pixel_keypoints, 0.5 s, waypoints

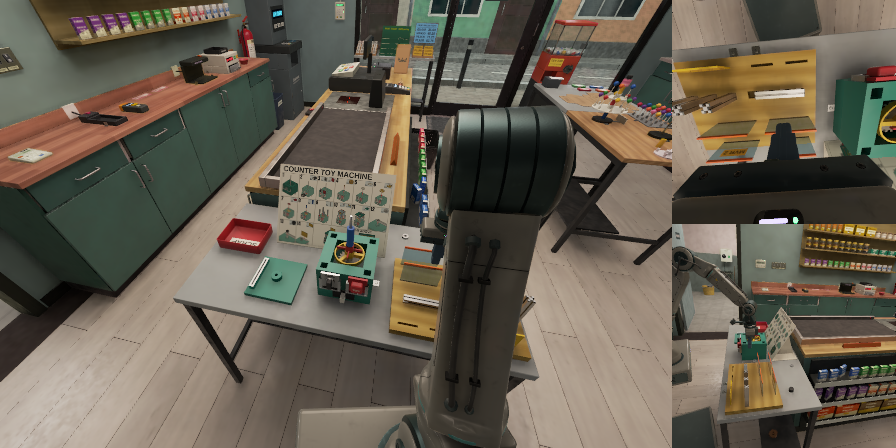R 268 93 726, 0 75 66, -98 -14 16, 0. Base. Head -1 41. Camera 734, 0 -75 -66

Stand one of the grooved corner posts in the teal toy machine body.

R604505522599557513588556509 B500500500 E499500
